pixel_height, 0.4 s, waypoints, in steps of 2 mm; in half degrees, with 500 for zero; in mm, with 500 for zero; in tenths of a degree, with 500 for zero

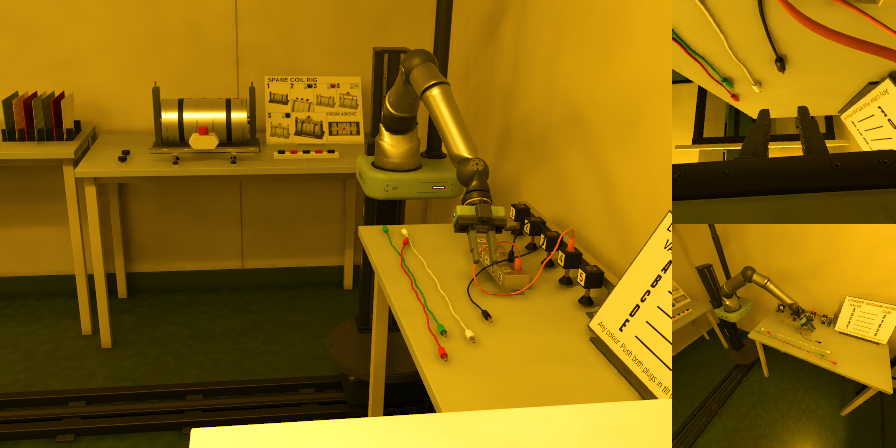R 341 615 1440, 4 64 -77, 100 4 8, 28. Base. Camera 1545, 1 35 94, 100 -2 0

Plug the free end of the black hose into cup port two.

R484307419500490496500 B500500500
